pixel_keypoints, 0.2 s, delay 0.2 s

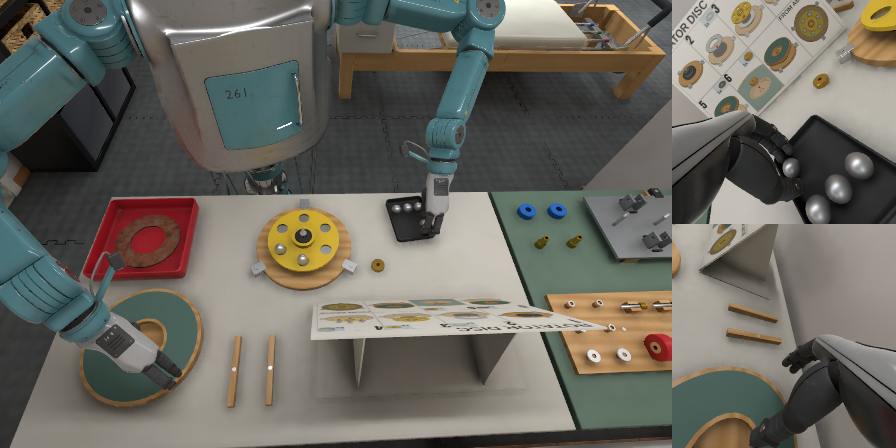R -324 235 609, -12 50 86, 79 57 -23, 89, tips 15 -5 124, 21 99 126, 4 99 125. L 227 -6 870, -4 56 83, -3 -83 56, 33, tips 15 -23 125, 24 -71 125, 6 -71 126. Base. Camera 736, 3 -56 -83

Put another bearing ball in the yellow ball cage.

R291674500t500500500m500500501 L601450502586485498588506505t500493500i500505500m500506500 B500500500
